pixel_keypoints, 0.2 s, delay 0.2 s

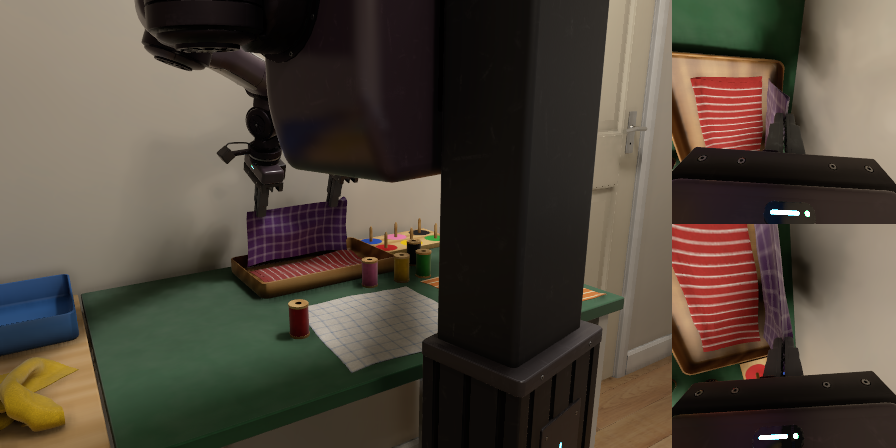R -9 -55 1234, -15 85 51, -47 -51 72, 2. L -166 -31 1150, -14 85 51, -47 -51 72, 2. Base. Camera 1164, -2 -97 -24

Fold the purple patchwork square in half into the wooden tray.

R503394500498466502494461498 L428404500423475498425480502 B500500500
